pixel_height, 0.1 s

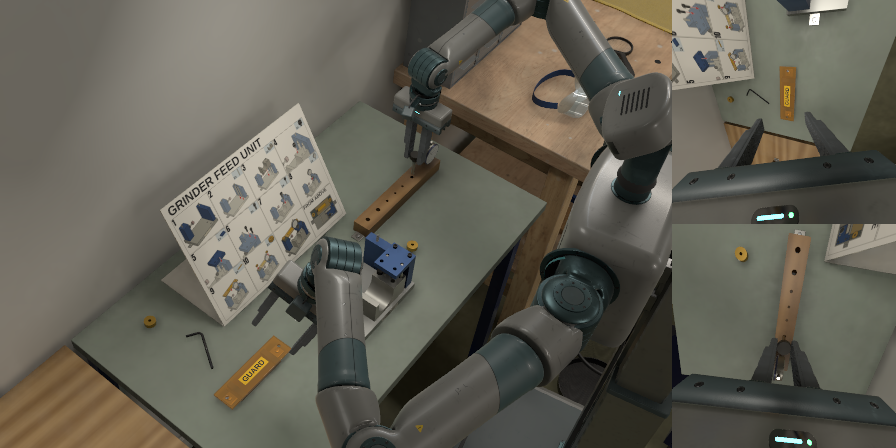R 244 1377 1412, 0 100 0, -79 0 62, 24. L -56 1298 852, -39 92 6, 81 37 -46, 77. Camera 1487, 3 76 65, 100 -4 0

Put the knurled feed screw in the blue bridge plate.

R415145168500500500476 L277332189
